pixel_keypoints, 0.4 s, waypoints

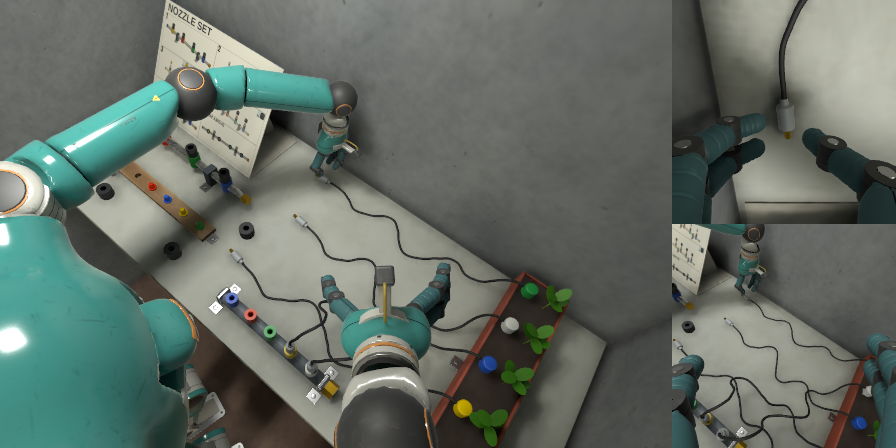R 63 74 505, 11 -36 93, 99 -6 -14, 126, tips 0 -75 146, 12 74 147, -12 74 147. L -25 -148 1035, -15 49 86, -66 60 -46, 29, tips 0 24 146, 12 -22 147, -12 -23 146. Base. Camera 850, 7 -54 -84

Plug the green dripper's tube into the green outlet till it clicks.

R548673500 L498381523485436518497416523i500500500m500500500
